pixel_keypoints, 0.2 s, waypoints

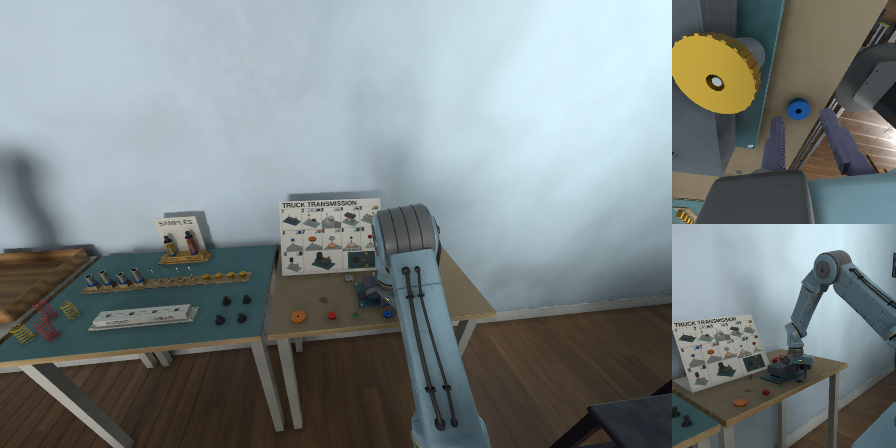R 164 277 824, 0 86 51, 56 42 -71, 37. Camera 1489, 0 -86 -51

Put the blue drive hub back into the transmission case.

R551586509541616508553632508
